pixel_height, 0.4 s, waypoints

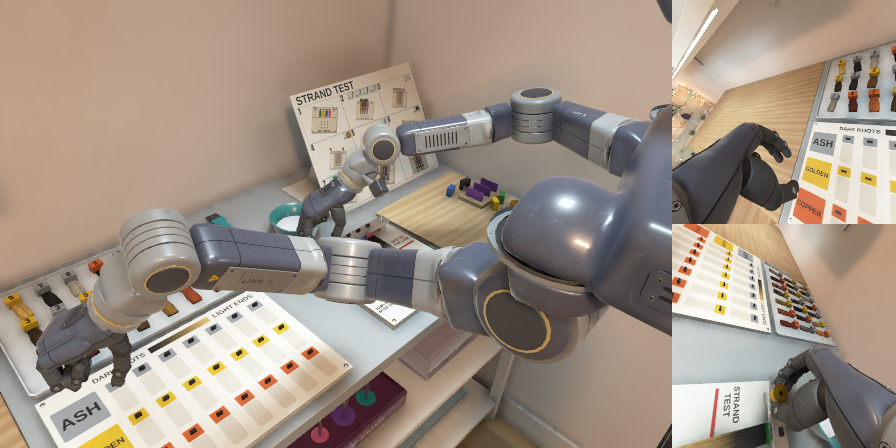R -7 633 869, 1 100 -2, -98 0 -18, 19, tips 14 27 124, 24 62 126, 6 61 125, -10 43 56, -22 42 51. L -275 522 427, 0 100 0, 100 0 -2, 33, tips 15 -23 124, 24 -70 125, 6 -71 125, -10 -40 66, -22 -39 60. Base. Camera 692, 2 56 83, 100 -3 0

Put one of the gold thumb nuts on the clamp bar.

R321242060501500500509t500495500i499506501m499504500r500499500l500500500 L097375171500501500499t500500500i500500500m500501500r500500501l501501500 B500500500
